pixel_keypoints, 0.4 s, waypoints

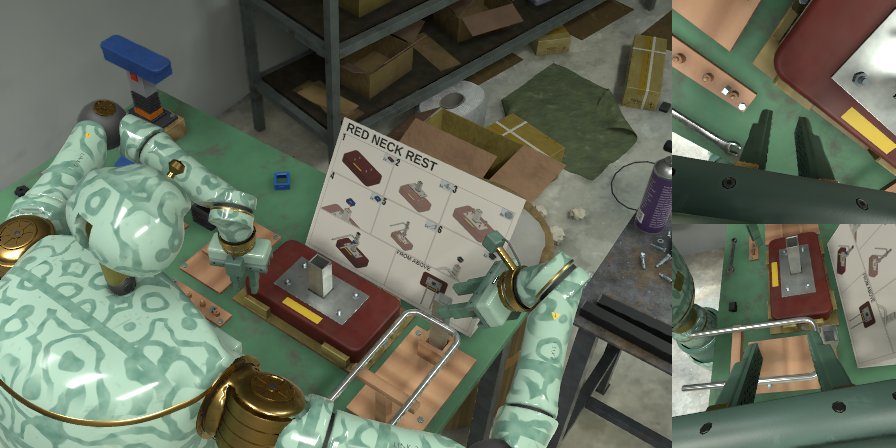R 194 125 1317, -61 19 77, 54 -61 58, 47. L -176 120 1568, 3 69 72, 98 13 -17, 24. Base. Camera 1298, -2 -70 -72

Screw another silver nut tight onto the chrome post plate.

R672598500607632500625592500 L336493534357552536334557529 B500500500
